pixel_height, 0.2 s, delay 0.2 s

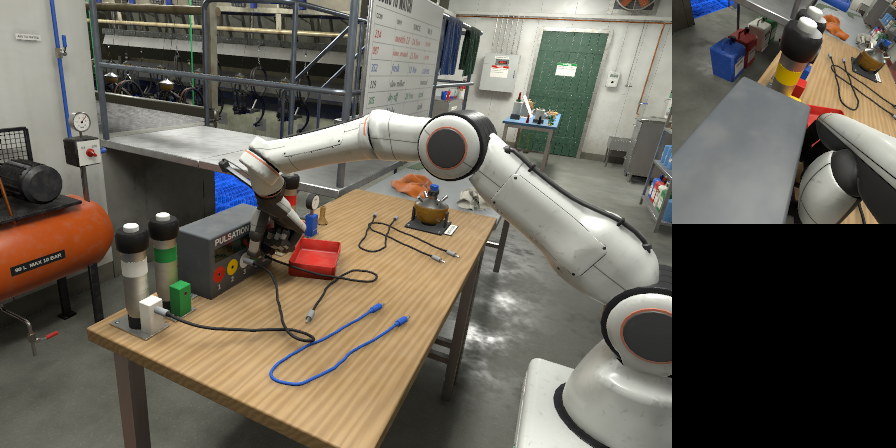R -154 484 1015, -28 96 -8, 51 22 83, 0, tips 19 54 153, 26 79 157, 9 64 89, -15 61 79, -32 59 72. Base. Camera 531, 3 35 94, 100 -8 0

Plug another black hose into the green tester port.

R256256049500498500500t507520489i505479487m500500500r500500500l501500500 B500500500
